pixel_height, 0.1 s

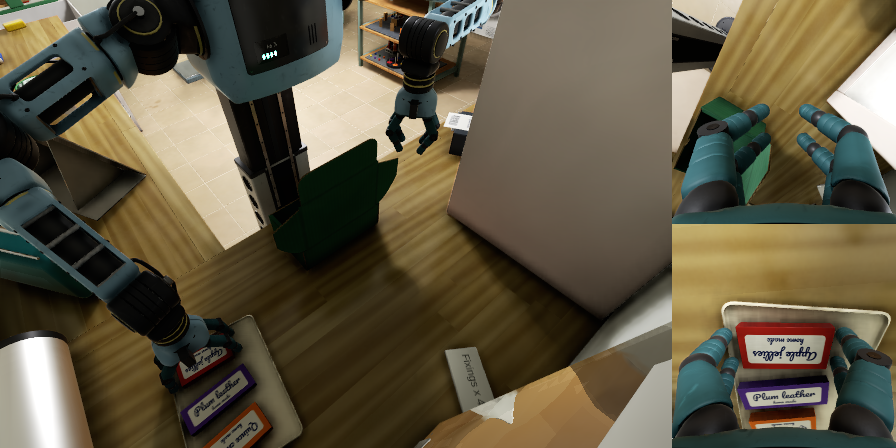R -292 633 223, 0 100 0, 83 0 56, 108, tips 19 -62 131, 19 62 131, -19 63 132, -19 -62 131. L 139 480 642, 0 100 0, 96 0 -28, 30, tips 18 23 131, 19 -23 131, -19 -23 131, -19 23 131. Base. Camera 656, -5 76 65, 100 6 0

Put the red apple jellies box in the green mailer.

R201357023500500500491t500505500i500495500m500497500r500504500 L410142177500500500501t500500500i500500500m500500500r500500500 B500500500
